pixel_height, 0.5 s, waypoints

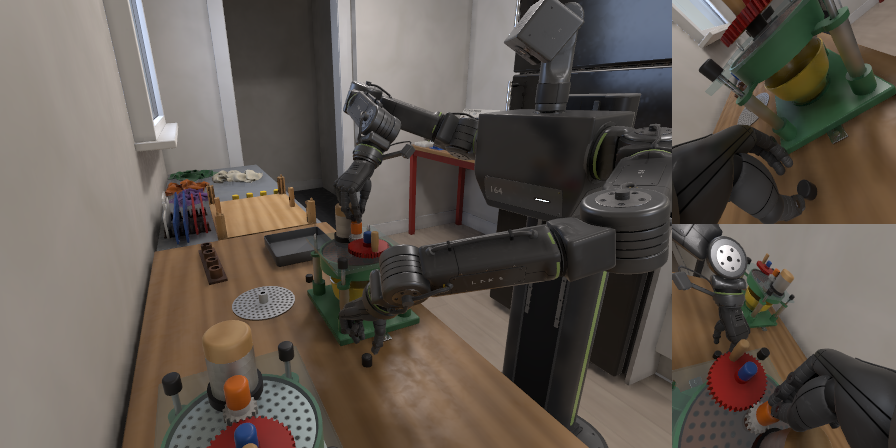R 33 255 744, 0 100 0, -69 0 -73, 0, tips 12 35 104, 19 41 105, 5 41 104, -8 35 48, -18 34 44. L 36 431 562, -1 100 0, 60 0 -80, 30, tips 12 -18 104, 20 -61 105, 6 -60 105, -8 -34 55, -18 -33 49. Base. Camera 480, -2 34 94, 100 5 0

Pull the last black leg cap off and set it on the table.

R355222211501500500500t502510496i499495498m500496498r500500500l500500500 L358274172500484500501t500500500i500500500m500501500r500500499l500501501 B500500500
